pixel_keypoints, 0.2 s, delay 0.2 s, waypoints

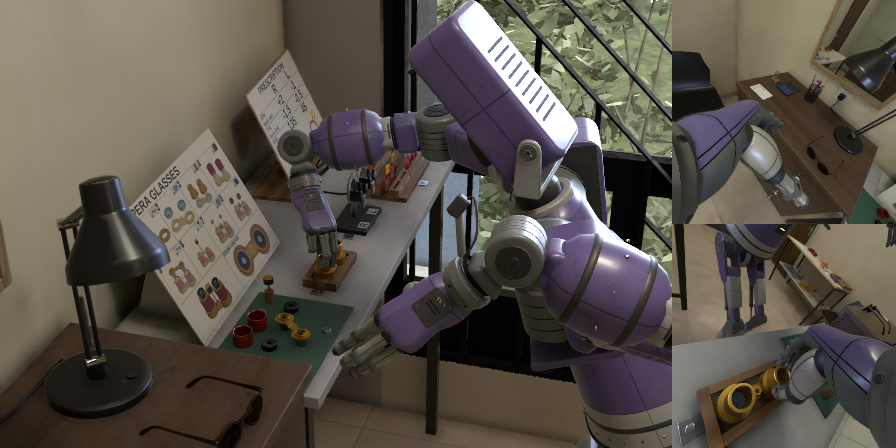R -24 66 2221, 3 88 48, 32 44 -84, 23, tips 15 28 124, 24 66 126, 6 66 125, -10 43 56. L 51 130 1411, -38 29 88, 72 -51 48, 96, tips 15 12 123, 21 -106 124, 4 -106 125, -13 -107 122. Base. Camera 1169, -2 -88 -48

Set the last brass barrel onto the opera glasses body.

R485469501491543498485554504t502521493i498488496m500490496r500499501 L582618500 B500500500
